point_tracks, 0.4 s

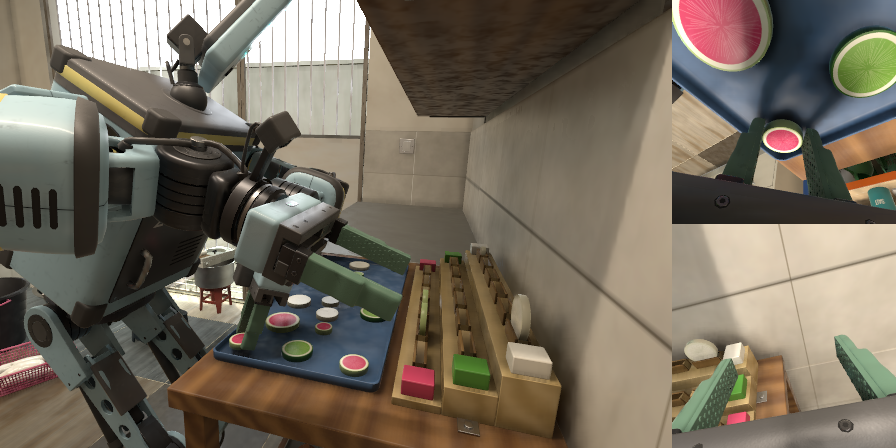R 47 47 306, 90 41 -16, -27 20 -94, 90. L -137 169 541, -32 94 7, 40 20 -89, 35. Base. Camera 310, 3 -98 -21
0: (270.1, 220.5, 0.326)
1: (395.7, 258.3, 0.358)
2: (380.1, 303.5, 0.255)
10: (270.3, 259.9, 0.532)
11: (249.3, 341.9, 0.516)
12: (243.0, 324.6, 0.565)
base: (0.000, 0.000, 0.000)

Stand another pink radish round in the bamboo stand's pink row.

0: (273.4, 214.4, 0.340)
1: (389.8, 262.4, 0.354)
2: (376.9, 291.2, 0.286)
10: (291.5, 220.1, 0.564)
11: (291.1, 297.8, 0.553)
12: (285.3, 287.7, 0.602)
